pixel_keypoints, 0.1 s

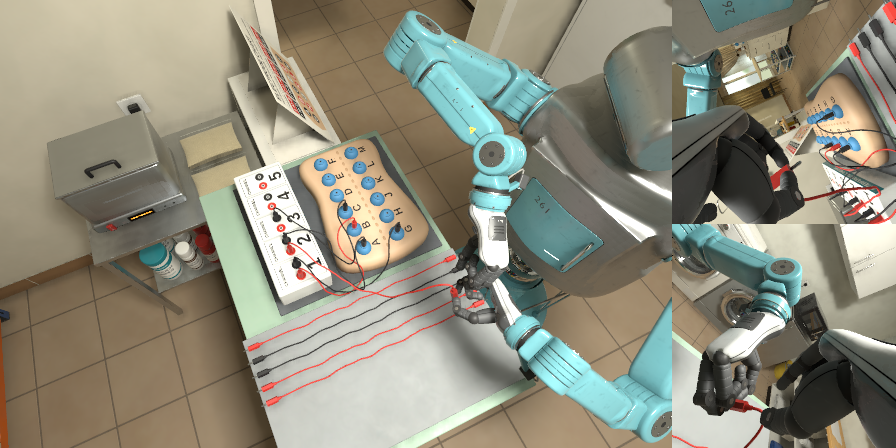R 238 92 739, -29 62 73, 16 78 -60, 14, tips 15 26 125, 15 68 126, 7 43 74. L 230 138 808, -85 -5 52, -32 84 -44, 2, tips 18 -34 107, 19 -56 108, 7 -45 63. Base. Camera 1896, -3 -45 -89

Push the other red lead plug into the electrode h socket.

R663521515623568511629588515t500500500i500500500m500500500 L678615500612607501614596498t501488494i503513491m500500500 B500500500
